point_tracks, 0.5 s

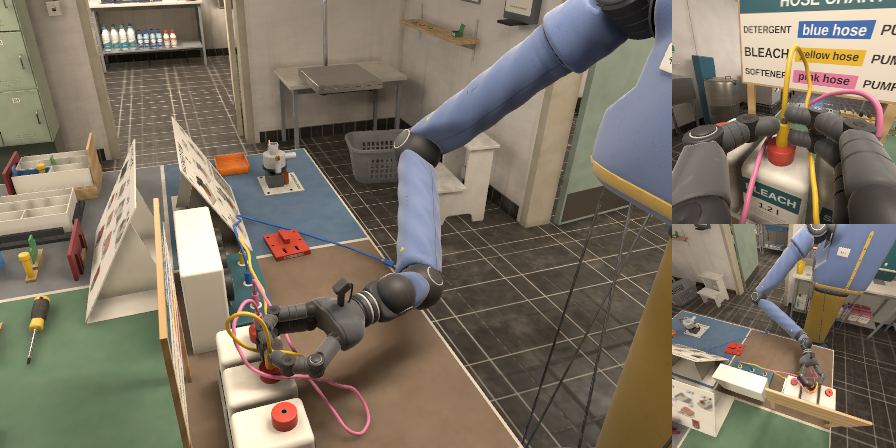R -109 203 823, -82 29 -50, -58 -42 70, 6, tips 0 -16 158, 15 10 161, -15 15 160. Base. Camera 764, 0 -87 -49
0: (328.5, 324.1, 0.883)
1: (269.2, 358.4, 0.814)
2: (261.2, 348.6, 0.832)
3: (0.000, -0.016, 0.158)
4: (0.015, 0.010, 0.161)
5: (-0.015, 0.015, 0.160)
base: (0.000, 0.000, 0.000)

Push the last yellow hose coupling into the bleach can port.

0: (328.0, 325.7, 0.884)
1: (267.9, 359.2, 0.817)
2: (261.7, 351.6, 0.831)
3: (0.000, 0.002, 0.147)
4: (0.015, -0.007, 0.151)
5: (-0.015, -0.001, 0.152)
